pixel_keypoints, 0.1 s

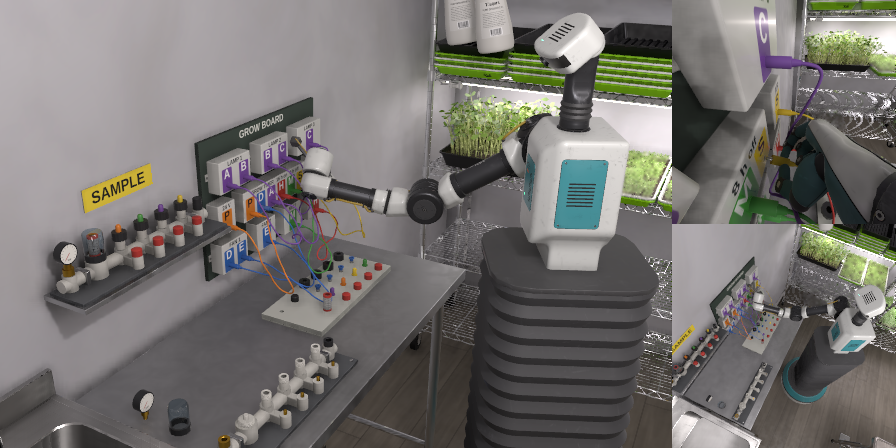R -81 -91 2127, -46 60 66, 62 -31 72, 0, tips 15 35 106, 21 56 108, 7 46 62, -10 44 56, -22 42 50. Base. Camera 975, 0 -92 -40

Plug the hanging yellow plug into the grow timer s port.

R489413500470453501472452498t504517491i501484490m500500499r500500500l500500501 B500500500
